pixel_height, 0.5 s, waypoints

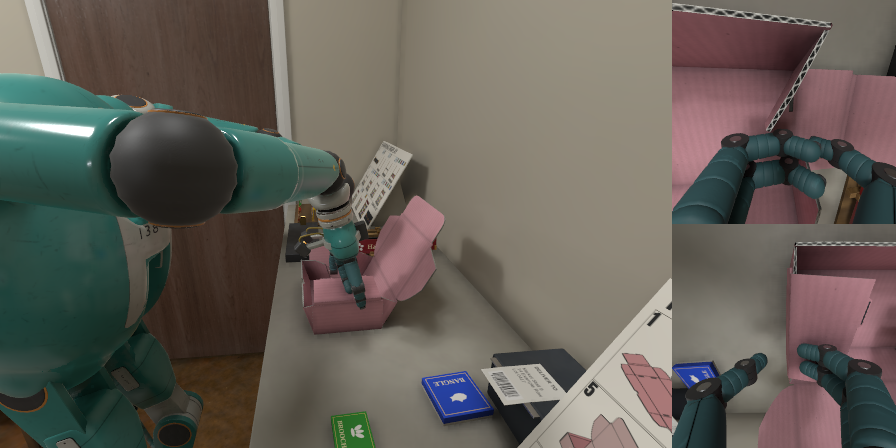R 32 334 565, 24 97 5, -16 -1 99, 33, tips 0 -27 145, 12 22 142, -12 25 146. L -5 403 768, -2 98 17, -8 -17 98, 0, tips 0 31 129, 12 18 105, -12 22 97. Base. Camera 425, -1 33 94, 100 2 0

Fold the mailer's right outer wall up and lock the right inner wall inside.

R358306065479469483506t500500500i500510509m500503502 L337274020500500499500t500500500i500506485m500500500 B500500500
